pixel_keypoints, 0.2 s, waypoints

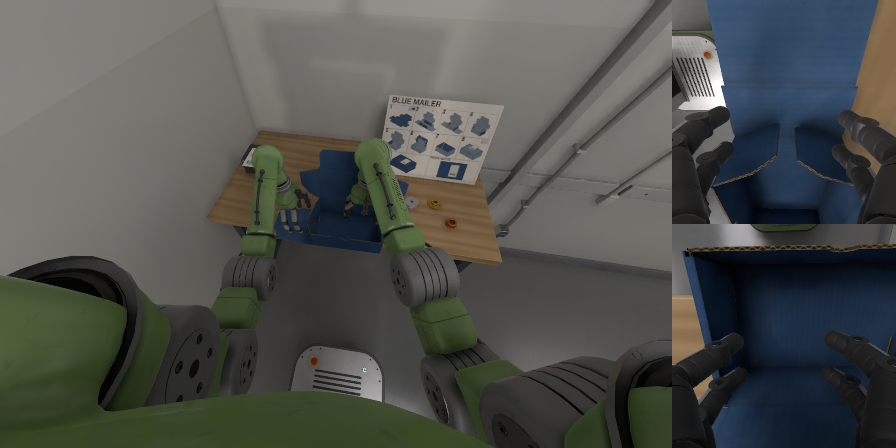R 92 -28 763, 0 56 83, -99 -12 7, 71, tips 18 -43 146, 18 44 146, -18 44 147, -18 -44 147. L -128 -24 796, 21 58 79, 17 -82 55, 96, tips 18 56 146, 18 -56 147, -18 -56 147, -18 56 146. Base. Head 8 56. Camera 1577, 0 -56 -83

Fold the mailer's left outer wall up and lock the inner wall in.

R526462548536497542509492542t500500500i500500500m500500500r500500500 L450454502468469505459511498t500500500i500500500m500501500r500500500 B500500500
